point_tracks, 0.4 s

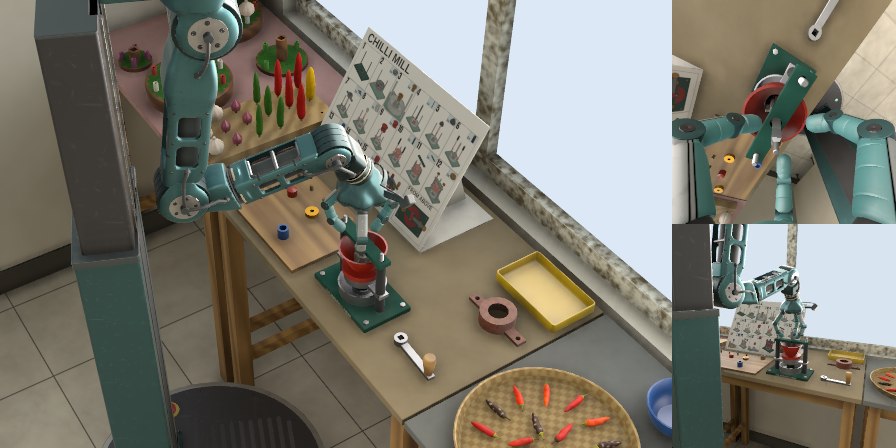R 42 22 2070, -4 76 65, -85 32 -43, 56, tips 0 -37 142, 31 18 142, -31 18 142. Base. Camera 1590, 0 -73 -68
0: (360.9, 184.4, 1.992)
1: (374.4, 228.0, 2.086)
2: (340.4, 241.2, 2.054)
3: (0.000, -0.037, 0.142)
4: (0.031, 0.018, 0.142)
5: (-0.031, 0.018, 0.142)
base: (0.000, 0.000, 0.000)

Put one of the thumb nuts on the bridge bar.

0: (360.9, 184.4, 1.992)
1: (393.7, 220.5, 2.105)
2: (320.1, 249.2, 2.035)
3: (0.000, -0.083, 0.153)
4: (0.071, 0.041, 0.153)
5: (-0.071, 0.041, 0.153)
